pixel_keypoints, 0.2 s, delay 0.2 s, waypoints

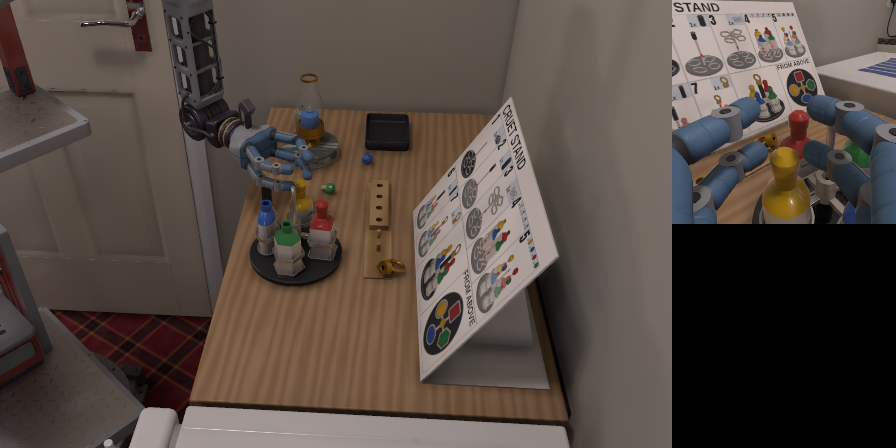R -69 -94 1196, 74 46 -49, -67 47 -57, 31, tips 18 -23 146, 18 24 147, -18 21 147, -18 -21 147. Base. Camera 827, 0 -78 -62

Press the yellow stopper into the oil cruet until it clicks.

R415372493468406488455418497t500509500i500489500m500488500r500513500 B499499500
